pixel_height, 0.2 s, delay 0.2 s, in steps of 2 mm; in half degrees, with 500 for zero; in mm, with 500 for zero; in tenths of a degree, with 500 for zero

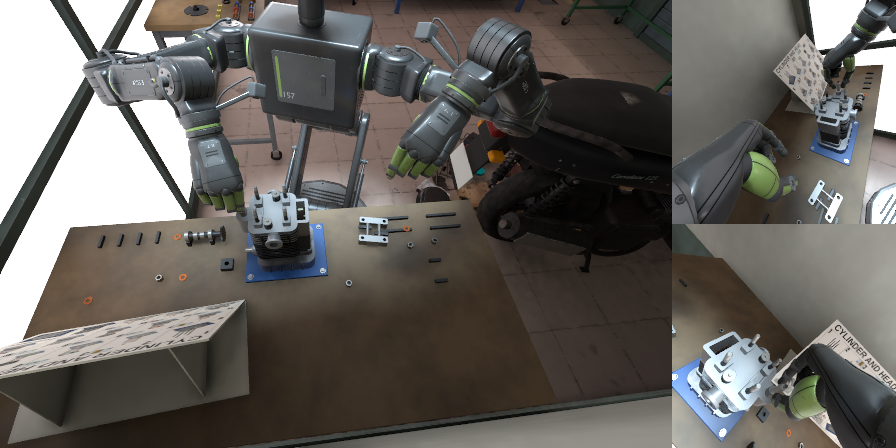R -172 485 366, -1 100 -1, 37 0 -93, 5, tips 15 32 125, 16 59 126, 7 45 69, -10 41 63, -21 40 56. L 126 408 400, -22 97 14, 56 1 83, 17, tips 15 -24 125, 15 -69 125, 6 -43 75, -10 -40 66, -21 -39 60. Base. Camera 1498, 3 83 55, 100 -3 0

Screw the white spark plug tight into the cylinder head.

R237203506500500500495t488505500i512497500m500500499r500500500l500500500 L397165545500500500501t500499499i500500500m500500500r500500500l500500500 B500500500
